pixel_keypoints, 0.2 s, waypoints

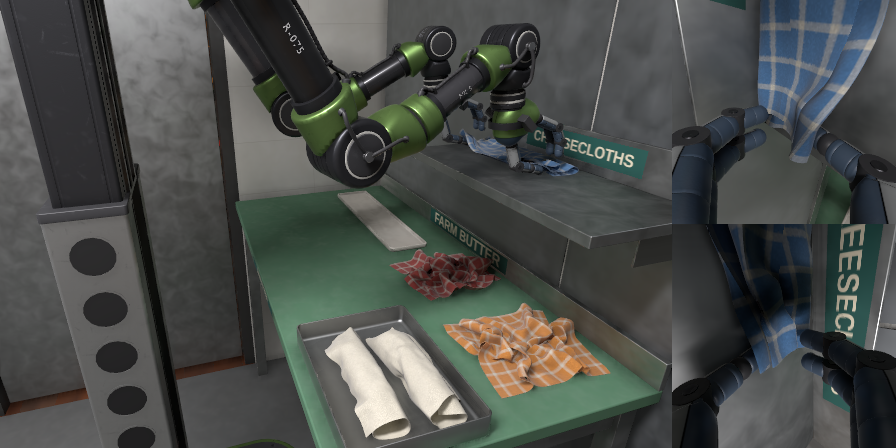R 404 -127 885, 70 53 47, 64 -76 -9, 29, tips 0 -23 145, 12 22 147, -12 22 147. L 331 -224 1117, 71 53 47, -64 77 9, 29, tips 0 24 145, 12 -22 146, -12 -23 146. Base. Camera 1393, -1 -92 -39

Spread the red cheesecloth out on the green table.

R674346471698423474718390473t500499500i500501500m500500500 L593313514616374514630346513t500500500i500500500m500501500 B500500500
